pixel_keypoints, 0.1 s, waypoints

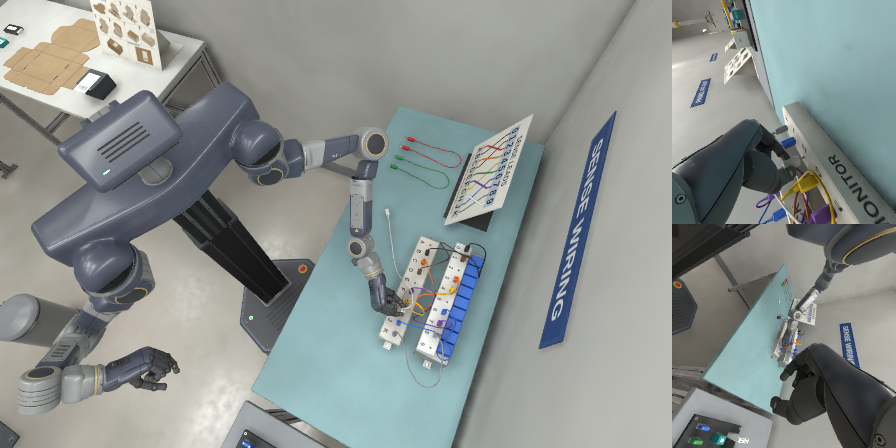R -391 358 856, 56 63 54, 58 -76 29, 14, tips 15 26 124, 15 68 125, 6 43 74, -10 40 66, -22 39 59. L 200 264 1131, 86 48 18, 42 -86 28, 1, tips 17 -35 124, 16 -58 126, 6 -45 62, -10 -43 56, -22 -42 51. Base. Camera 1222, -12 -43 -89

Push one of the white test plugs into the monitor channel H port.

R288693500326739499339715501t500500500i500500500m500500499r500500500l500500500 L532600501565623500563629503t501483494i503518493m500501501r499500500l501501500 B500500500
